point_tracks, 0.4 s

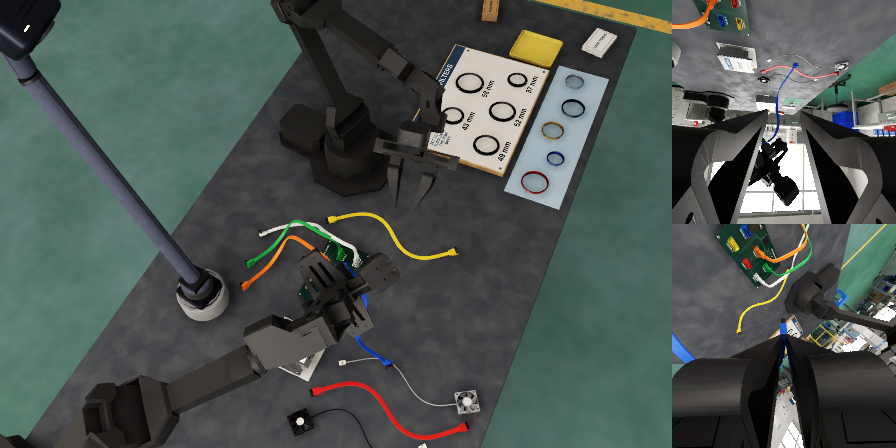R 15 77 1104, 17 -34 93, -60 -78 -17, 3. L 124 -37 1183, -22 97 11, 94 25 -23, 29. Camera 1234, -7 -53 -85
0: (330.9, 300.7, 0.993)
1: (347.8, 274.1, 1.106)
2: (339.7, 263.6, 1.102)
10: (419.9, 136.8, 1.169)
11: (417.3, 205.6, 1.177)
12: (390.8, 199.0, 1.188)

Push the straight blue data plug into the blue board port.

0: (315.7, 293.8, 1.022)
1: (333.9, 284.5, 1.139)
2: (324.1, 278.4, 1.141)
10: (419.7, 138.7, 1.184)
11: (417.1, 206.7, 1.189)
12: (390.9, 200.2, 1.201)
